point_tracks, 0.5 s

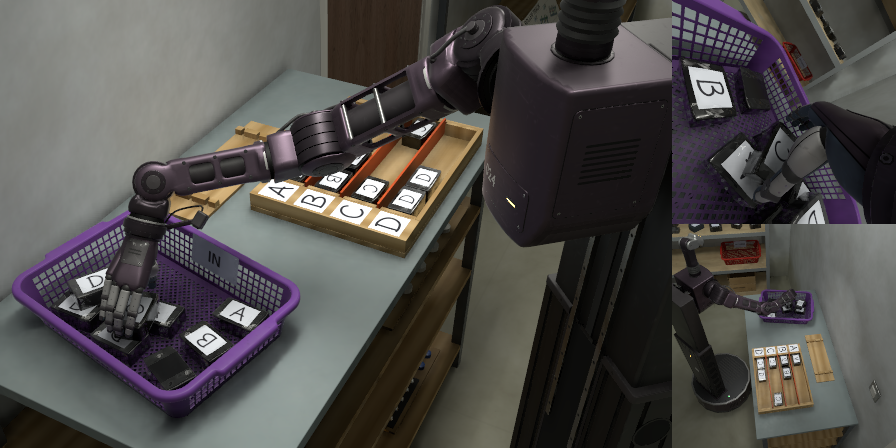R -310 132 1229, -15 77 62, -19 59 -78, 81, tips 13 -15 101, 18 94 101, 4 95 103, -11 95 99, -24 92 83. Base. Camera 924, 1 -79 -61
0: (138.1, 249.4, 1.155)
1: (150.3, 285.7, 1.268)
2: (125.7, 328.8, 1.189)
3: (0.013, -0.015, 0.101)
4: (0.018, 0.094, 0.101)
5: (0.004, 0.095, 0.103)
6: (-0.011, 0.095, 0.099)
7: (-0.024, 0.092, 0.083)
base: (0.000, 0.000, 0.000)

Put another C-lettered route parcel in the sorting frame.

0: (139.0, 254.3, 1.160)
1: (151.0, 290.0, 1.274)
2: (126.4, 333.2, 1.195)
3: (0.013, -0.010, 0.104)
4: (0.018, 0.088, 0.104)
5: (0.004, 0.089, 0.106)
6: (-0.011, 0.090, 0.102)
7: (-0.024, 0.085, 0.088)
